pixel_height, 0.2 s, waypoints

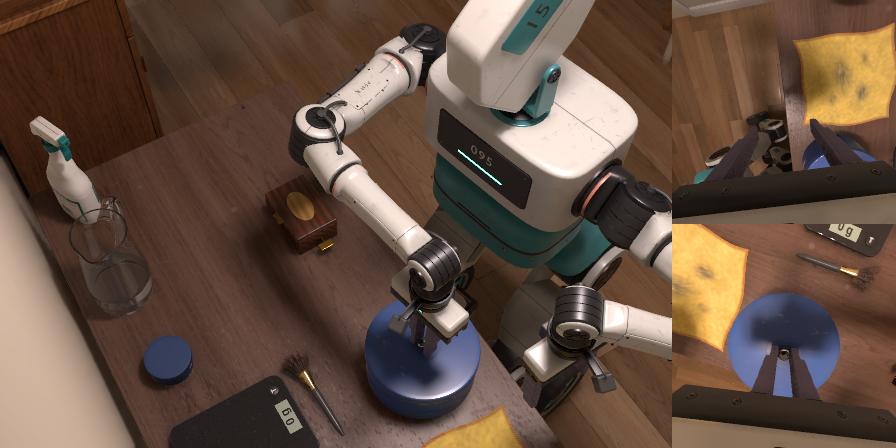R 115 1416 681, 0 100 0, -67 0 74, 20. L 316 1356 580, 7 100 5, -85 8 -53, 90. Base. Camera 1523, -2 84 55, 100 3 0

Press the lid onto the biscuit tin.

R423343100500499500480 L555380167499500501500 B500500500
